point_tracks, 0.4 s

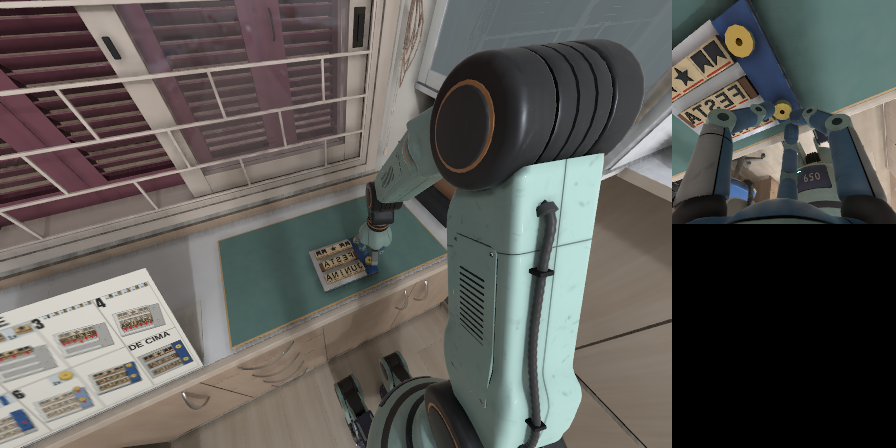R 112 99 720, 0 66 75, 83 43 -37, 21, tips 0 -21 146, 8 11 143, -11 17 145. Base. Camera 685, 0 -66 -75
0: (375.0, 230.0, 0.630)
1: (364.3, 250.7, 0.728)
2: (375.5, 256.7, 0.713)
3: (0.000, -0.021, 0.146)
4: (0.008, 0.011, 0.143)
5: (-0.011, 0.017, 0.145)
base: (0.000, 0.000, 0.000)

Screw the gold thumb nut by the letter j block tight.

0: (384.1, 207.0, 0.558)
1: (363.1, 232.8, 0.657)
2: (391.5, 240.7, 0.638)
3: (0.000, -0.040, 0.147)
4: (0.034, 0.020, 0.146)
5: (-0.034, 0.021, 0.147)
